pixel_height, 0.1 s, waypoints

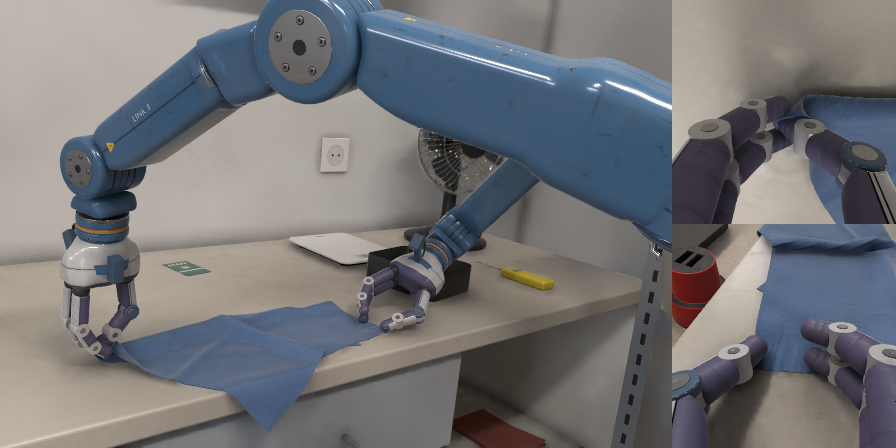R 96 355 971, -59 48 -65, -80 -21 57, 25, tips 0 -21 145, 12 20 147, -12 22 147. L -269 344 767, -6 99 13, 70 -5 71, 0, tips 0 4 145, 12 -4 148, -12 2 146. Camera 372, 2 21 98, 100 -8 0

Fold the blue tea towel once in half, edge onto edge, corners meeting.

R376320012503501503491t500504500i500496500m500494500 L099343026499500499500t500477486i500521488m500516491
